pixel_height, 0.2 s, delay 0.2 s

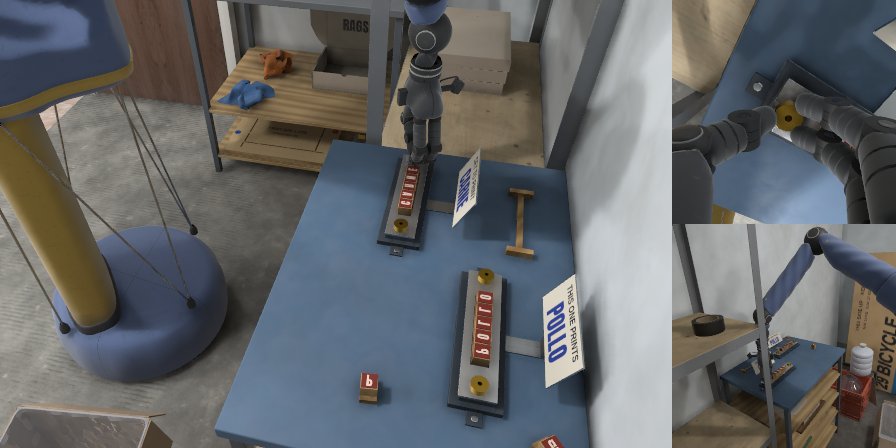R 163 710 943, -1 100 0, 25 0 -97, 13, tips 0 -18 175, 15 19 177, -15 17 176. Base. Camera 761, -1 70 71, 100 1 0

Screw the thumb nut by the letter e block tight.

R416150051499593500487t500526487i500478491m500482493 B500500500
